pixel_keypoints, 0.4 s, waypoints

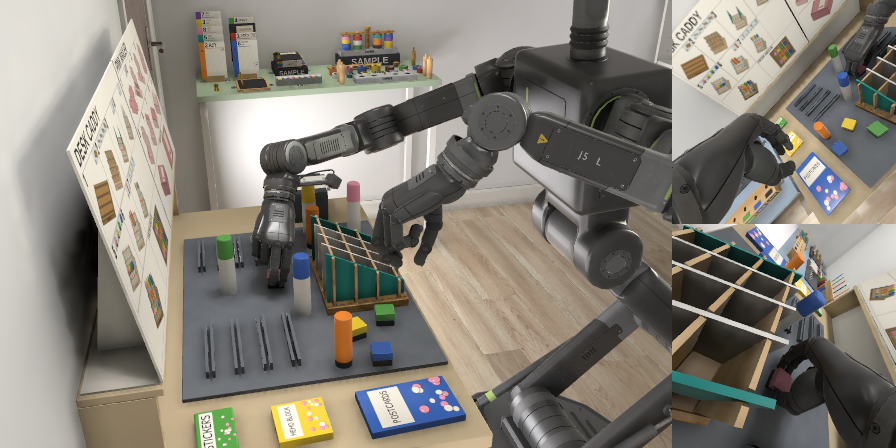R -111 95 1282, -15 89 42, 5 44 -90, 27, tips 15 26 124, 23 68 125, 6 68 125, -10 40 60, -21 39 54. L 98 43 908, 2 90 44, 100 1 -6, 14, tips 15 -32 125, 24 -61 126, 7 -62 125, -10 -41 66, -21 -39 60. Base. Camera 676, -2 -90 -44

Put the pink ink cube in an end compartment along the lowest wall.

R448473493441552488441564498t502522493i499488497m500488496r500501497l500501497 L574423500581546500559545500t500500500i500499500m500500500r500500500l500500500 B500500500
